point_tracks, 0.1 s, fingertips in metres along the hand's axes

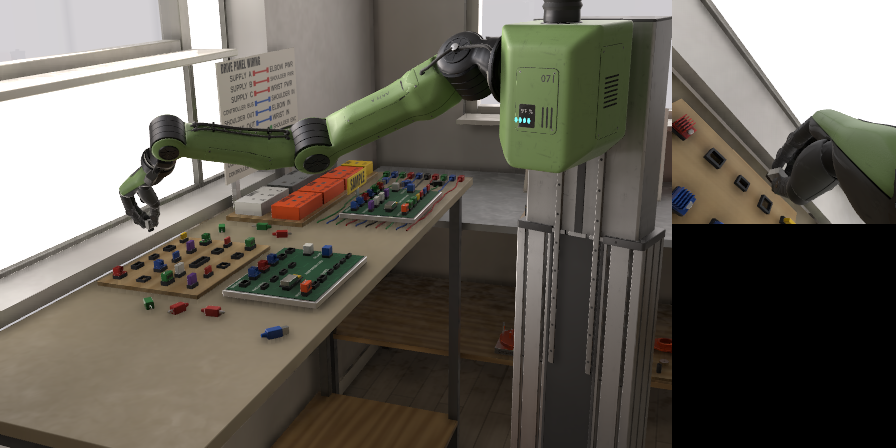R -384 -7 1583, 17 79 59, -92 -8 37, 4, tips 15 37 124, 24 57 125, 6 55 125, -10 43 56. Base. Camera 545, -4 -95 -30
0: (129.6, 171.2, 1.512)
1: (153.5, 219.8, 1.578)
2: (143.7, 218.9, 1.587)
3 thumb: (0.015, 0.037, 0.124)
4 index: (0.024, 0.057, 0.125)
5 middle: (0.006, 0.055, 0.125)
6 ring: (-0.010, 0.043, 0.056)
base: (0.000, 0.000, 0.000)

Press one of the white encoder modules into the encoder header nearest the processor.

0: (133.4, 173.5, 1.503)
1: (155.3, 220.9, 1.576)
2: (146.8, 220.0, 1.582)
3 thumb: (0.017, 0.053, 0.118)
4 index: (0.022, 0.050, 0.122)
5 middle: (0.005, 0.047, 0.121)
